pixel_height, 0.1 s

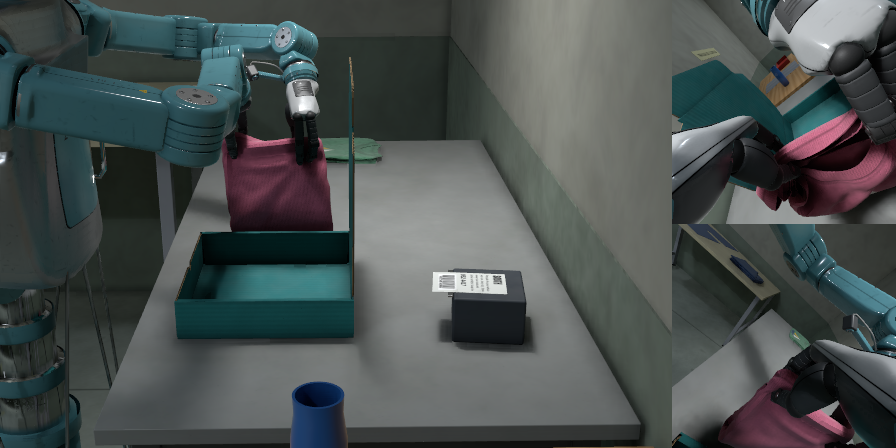R -188 474 1656, 1 99 13, 9 -13 99, 1, tips 16 41 123, 23 57 125, 5 58 126. L -65 485 1654, 2 100 -8, -24 9 97, 0, tips 20 -39 125, 22 -55 126, 3 -50 124. Base. Camera 681, 0 35 94, 100 1 0

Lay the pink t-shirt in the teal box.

R233160194502500499499t504533482i496476488m500487493 L301164185501500500500t500462479i497526486m502509495 B500500500
